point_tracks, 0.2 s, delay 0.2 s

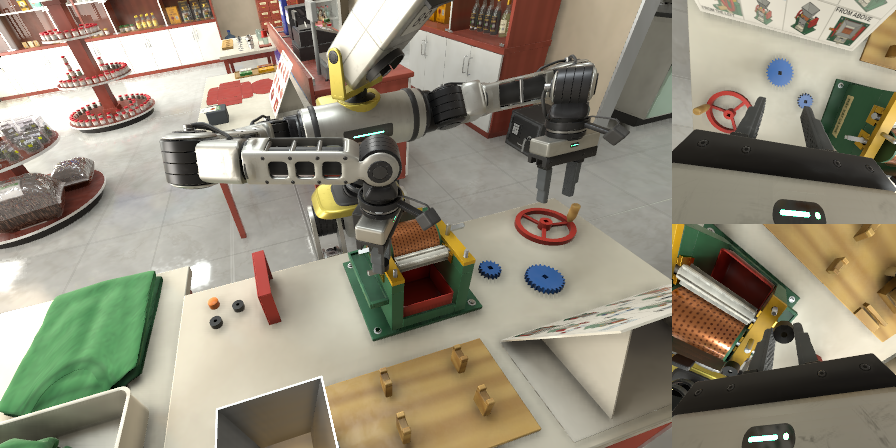R 85 68 611, 11 77 63, -41 61 -68, 27. L 453 -64 678, 16 87 46, -96 24 -13, 50. Base. Camera 661, -11 -77 -63
0: (379.2, 208.0, 0.535)
1: (384.6, 251.0, 0.627)
2: (376.6, 268.3, 0.595)
10: (563.9, 134.2, 0.623)
11: (539.4, 196.1, 0.674)
12: (569.2, 188.3, 0.683)
base: (0.000, 0.000, 0.000)

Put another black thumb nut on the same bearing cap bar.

0: (394.3, 206.0, 0.530)
1: (397.0, 251.1, 0.618)
2: (391.0, 264.9, 0.594)
10: (563.9, 134.1, 0.623)
11: (539.4, 195.9, 0.674)
12: (569.1, 188.2, 0.683)
